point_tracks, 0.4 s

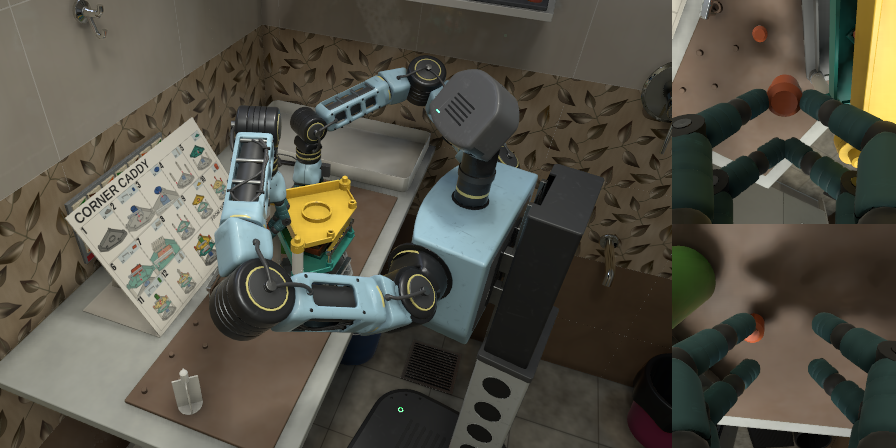R -70 -51 1367, -4 78 62, 19 -61 77, 36, tips 19 -26 131, 19 26 131, -19 26 131, -19 -26 131. L -136 12 1025, -4 78 63, 97 -12 21, 17, tips 19 17 130, 19 -17 131, -19 -4 126, -19 6 127. Base. Camera 904, 4 -78 -63
0: (307.4, 162.2, 1.292)
1: (304.5, 209.2, 1.345)
2: (309.7, 196.3, 1.389)
3: (0.019, -0.026, 0.131)
4: (0.019, 0.026, 0.131)
5: (-0.019, 0.026, 0.131)
6: (-0.019, -0.026, 0.131)
10: (260.2, 176.6, 0.950)
11: (272.7, 228.1, 1.029)
12: (253.0, 230.5, 1.021)
13: (0.019, 0.017, 0.130)
14: (0.019, -0.017, 0.131)
15: (-0.019, -0.004, 0.126)
16: (-0.019, 0.006, 0.127)
base: (0.000, 0.000, 0.000)

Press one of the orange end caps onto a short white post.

0: (307.6, 161.9, 1.293)
1: (304.6, 209.0, 1.345)
2: (309.8, 196.1, 1.389)
6: (-0.019, -0.027, 0.131)
10: (305.5, 129.1, 0.989)
11: (310.8, 183.4, 1.065)
12: (299.3, 183.1, 1.064)
13: (0.019, -0.005, 0.120)
14: (0.019, 0.019, 0.110)
15: (-0.019, 0.016, 0.113)
16: (-0.019, -0.015, 0.114)
